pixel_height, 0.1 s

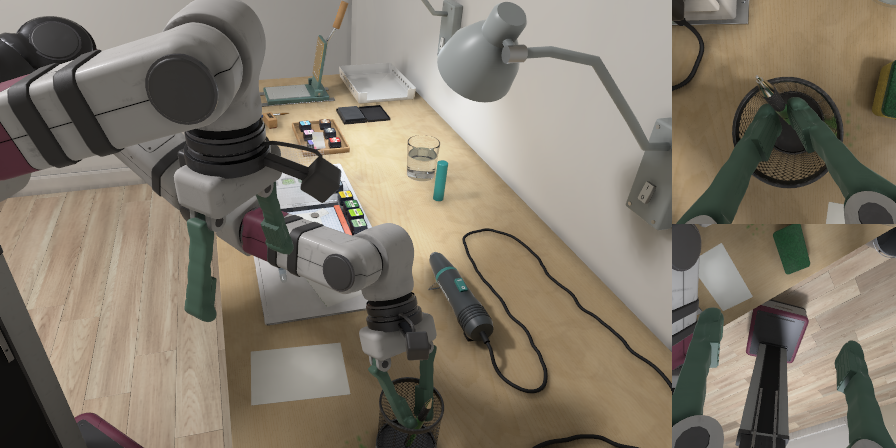R -88 325 397, 0 100 0, -53 0 -85, 100. L 102 580 427, 22 86 -47, -88 -3 -47, 8. Camera 666, 0 56 83, 100 0 0

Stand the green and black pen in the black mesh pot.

R242270341 L413411085500500500511
